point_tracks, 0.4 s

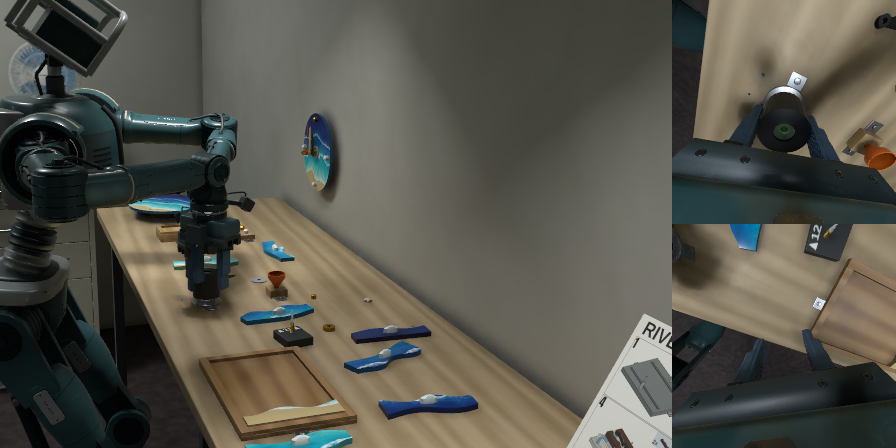R -234 103 1679, -1 97 26, 82 16 -55, 50. L -282 128 1949, -2 97 25, 84 -12 53, 57. Base. Camera 667, 2 -97 -25
0: (208.7, 216.2, 1.649)
1: (196.2, 274.6, 1.698)
2: (224.1, 281.8, 1.660)
10: (204.4, 228.7, 1.919)
11: (221.4, 279.4, 1.969)
12: (188.7, 284.7, 1.928)
base: (0.000, 0.000, 0.000)

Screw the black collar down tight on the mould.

0: (208.6, 215.9, 1.649)
1: (196.1, 274.4, 1.699)
2: (224.1, 281.6, 1.660)
10: (204.2, 228.6, 1.920)
11: (224.6, 278.5, 1.975)
12: (185.6, 285.2, 1.926)
